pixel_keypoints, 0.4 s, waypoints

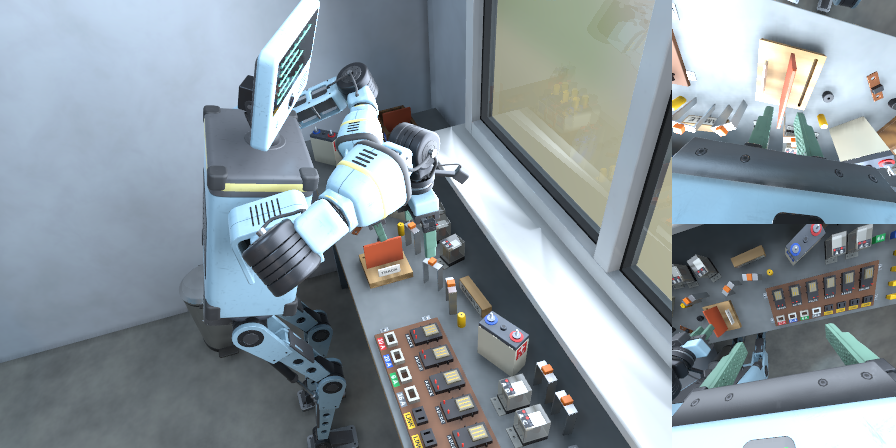R 170 16 1055, 16 74 65, 22 62 -76, 110. L 123 23 1434, 34 68 65, -21 -62 75, 30. Base. Camera 1113, -15 -74 -65

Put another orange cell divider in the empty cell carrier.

R579441500 L532486523543521521548538521 B500500500
